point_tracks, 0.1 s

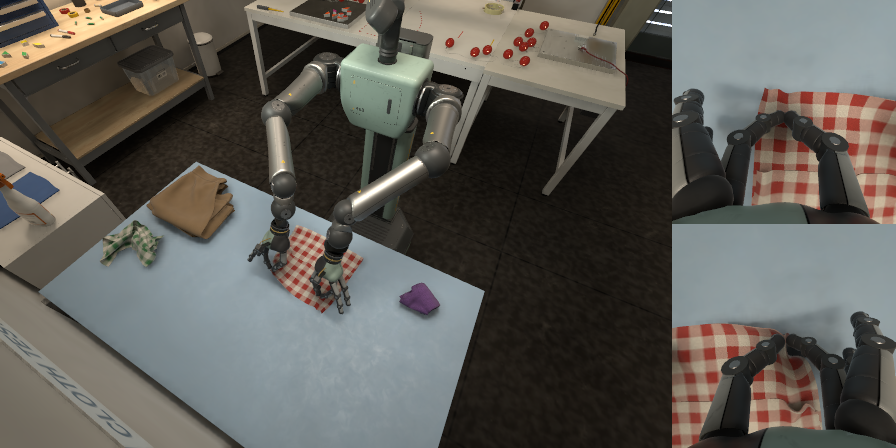R -221 146 1104, -24 84 49, -85 -43 31, 1, tips 0 -8 146, 23 80 144, 0 10 148, -23 80 144. L -49 228 1049, -25 83 49, -84 -44 32, 0, tips 0 9 144, 23 -91 138, 0 -5 146, -23 -91 138. Base. Camera 1824, 0 -60 -80
0: (276.7, 237.0, 1.046)
1: (273.8, 266.6, 1.101)
2: (269.2, 263.8, 1.107)
3: (0.000, -0.008, 0.146)
4: (0.023, 0.080, 0.144)
5: (0.000, 0.010, 0.148)
6: (-0.023, 0.080, 0.144)
10: (329.0, 264.3, 0.989)
11: (317.6, 290.7, 1.052)
12: (322.6, 293.8, 1.045)
13: (0.000, 0.009, 0.144)
14: (0.023, -0.091, 0.138)
15: (0.000, -0.005, 0.146)
16: (-0.023, -0.091, 0.138)
base: (0.000, 0.000, 0.000)

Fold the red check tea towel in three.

0: (276.7, 237.0, 1.046)
1: (273.7, 266.6, 1.101)
2: (269.2, 263.9, 1.107)
3: (0.000, 0.000, 0.142)
4: (0.023, 0.080, 0.145)
5: (0.000, -0.002, 0.143)
10: (328.8, 264.6, 0.989)
11: (317.6, 291.0, 1.052)
12: (322.6, 294.1, 1.046)
13: (0.000, 0.008, 0.143)
14: (0.023, -0.092, 0.138)
15: (0.000, -0.003, 0.145)
16: (-0.023, -0.092, 0.138)
